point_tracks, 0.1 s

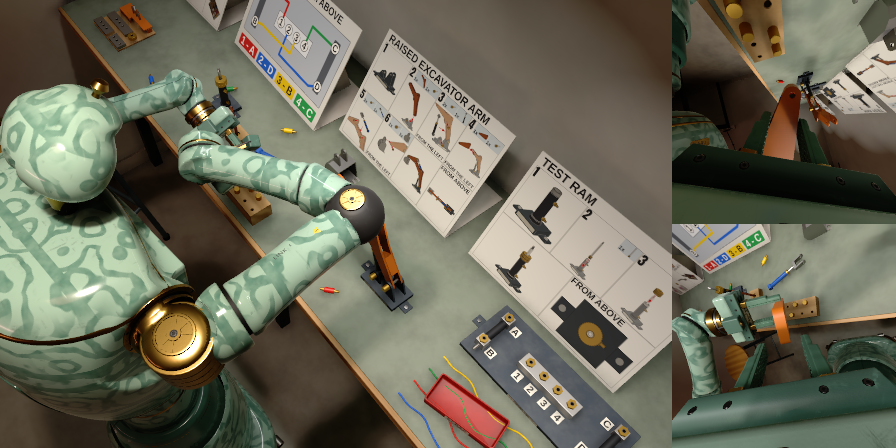R -231 -111 1263, -2 0 100, 62 78 1, 47. L -217 -134 1401, 61 79 2, 78 -60 -16, 36. Base. Camera 1267, 0 -54 -84
0: (210.2, 161.9, 1.143)
1: (210.4, 154.9, 1.262)
2: (231.0, 180.9, 1.263)
10: (205.1, 120.5, 1.399)
11: (247.8, 155.1, 1.396)
12: (228.7, 170.8, 1.405)
base: (0.000, 0.000, 0.000)

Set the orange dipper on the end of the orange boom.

0: (211.9, 162.6, 1.166)
1: (212.3, 157.2, 1.286)
2: (230.9, 181.0, 1.286)
10: (205.1, 120.5, 1.399)
11: (246.1, 156.4, 1.397)
12: (230.3, 169.4, 1.405)
